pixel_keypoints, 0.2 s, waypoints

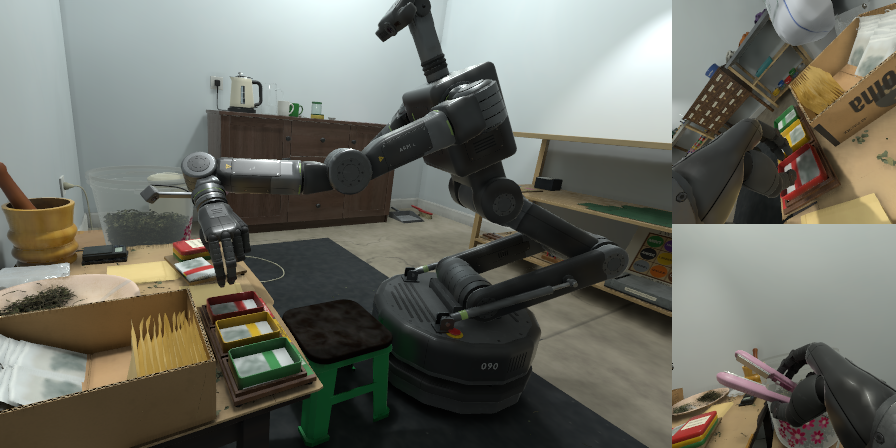R -344 -144 1189, -32 55 -77, -74 -66 -16, 37, tips 12 19 124, 24 72 125, 6 71 125, -10 41 61, -22 40 55. L -208 97 664, 15 98 14, -50 -5 86, 20, tips 15 -29 124, 24 -64 125, 6 -64 125, -10 -40 66, -21 -39 59. Base. Camera 379, 8 -96 -28

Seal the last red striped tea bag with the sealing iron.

R414411500401441499391427501t501505500i499499500m500499500r500500500l501500501 L374458499384551503388556494t500503500i500497500m500497500r500500500l500500500 B500500500
